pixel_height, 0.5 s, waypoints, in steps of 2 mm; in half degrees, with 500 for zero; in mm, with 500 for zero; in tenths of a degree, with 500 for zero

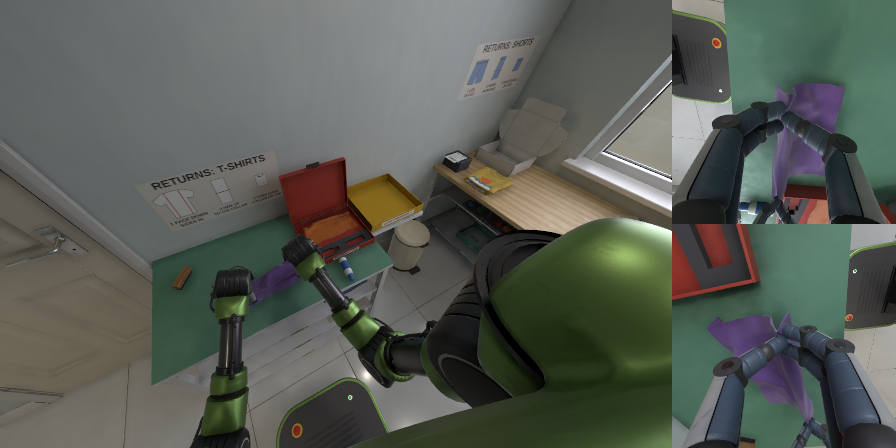R -133 748 428, 0 100 0, 39 0 -92, 0, tips 0 -5 143, 12 7 146, -12 4 145. L -296 749 324, 0 100 0, -51 0 86, 0, tips 0 6 143, 12 -6 145, -12 -7 144. Base. Camera 1615, 0 75 66, 100 0 0

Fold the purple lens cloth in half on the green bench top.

R296257489500500500500t500504498i500495498m500497499 L238282488500500500501t500496499i500505498m500503499 B500500500
